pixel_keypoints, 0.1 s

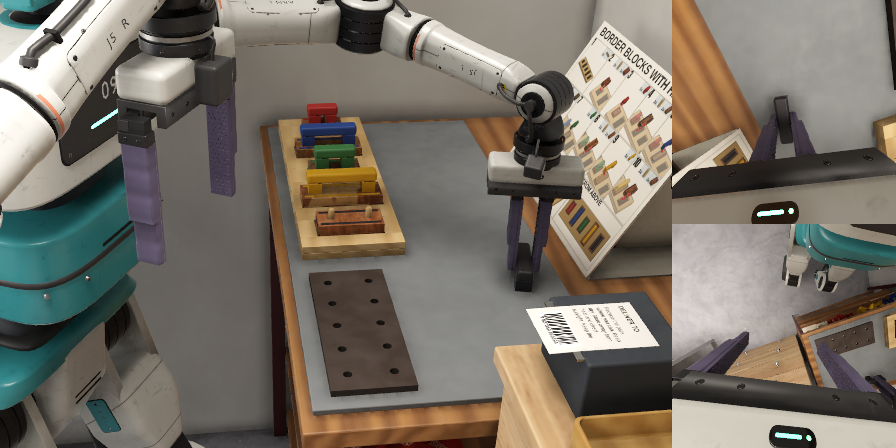R -139 -10 883, -2 86 50, 36 -46 81, 128. L 278 54 1378, -1 87 50, -99 -6 9, 23. Base. Camera 1591, 2 -87 -50

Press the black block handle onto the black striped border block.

R345308500 L692443500672548500695551500 B500500500
